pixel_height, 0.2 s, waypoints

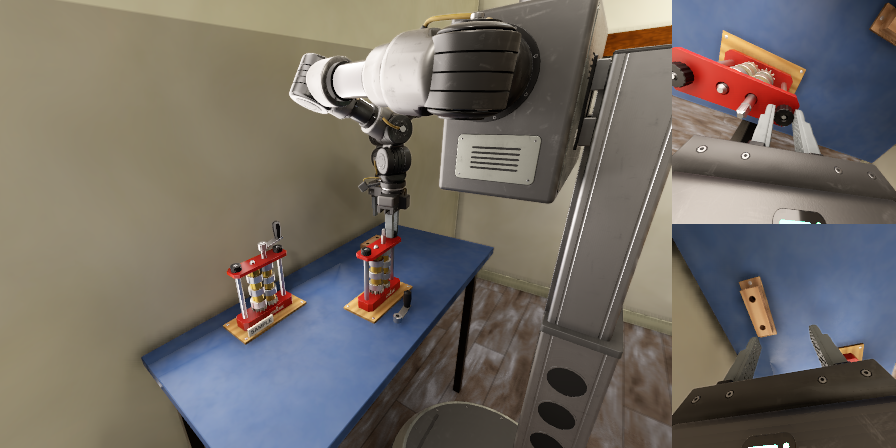R 161 392 1079, 0 100 -1, 76 0 -66, 68. L 148 358 833, 0 100 0, 51 0 86, 25. Base. Camera 553, -2 37 93, 100 5 0

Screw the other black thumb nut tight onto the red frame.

R383213161 L391231195500562500490 B500500500
